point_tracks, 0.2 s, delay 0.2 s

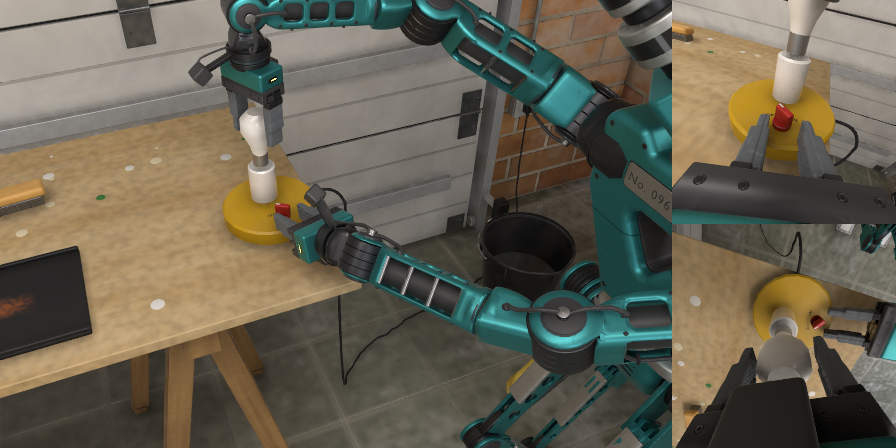R -131 -158 1113, 2 76 65, 75 42 -51, 69. L -74 -11 1133, -54 -29 79, 82 -38 43, 36. Camera 1611, -2 -76 -65
0: (249.3, 62.1, 1.035)
1: (238.6, 119.0, 1.136)
2: (275.5, 137.5, 1.090)
10: (329.3, 238.0, 1.039)
11: (305.0, 210.4, 1.145)
12: (277.3, 222.8, 1.121)

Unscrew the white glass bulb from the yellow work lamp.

0: (248.9, 61.9, 1.036)
1: (258.1, 114.0, 1.148)
2: (254.1, 142.8, 1.080)
10: (329.0, 239.4, 1.040)
11: (304.9, 212.4, 1.147)
12: (277.2, 224.8, 1.123)
